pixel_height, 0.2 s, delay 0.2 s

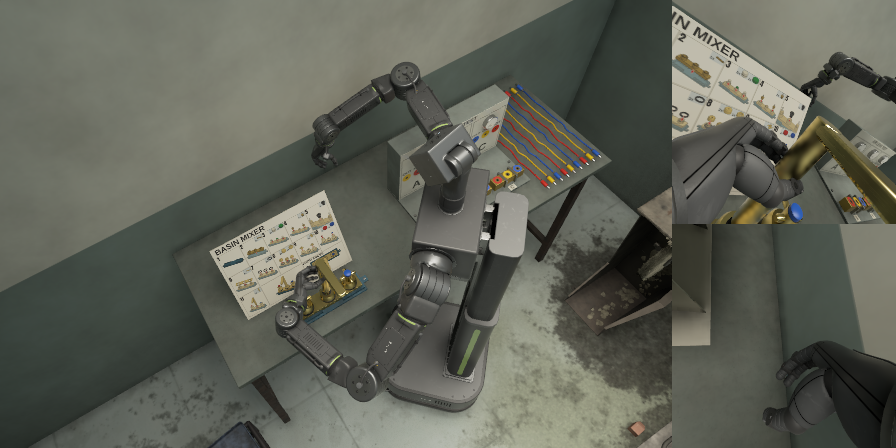R -139 1469 1148, 45 89 -1, -86 43 27, 34, tips 13 16 104, 20 63 106, 6 63 105, -8 34 55, -18 33 50. L -163 1482 729, 83 23 51, 53 -4 -85, 23, tips 13 -21 104, 17 -56 105, 3 -57 105, -10 -57 102, -23 -52 92. Base. Camera 1692, -7 85 52, 100 8 0

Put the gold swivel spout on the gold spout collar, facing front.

R329163223t500500500i500500500m500500500r500500499l501500499 L321273206500500500485t505466485i499517494m500511496r500506498l500500500 B500500500
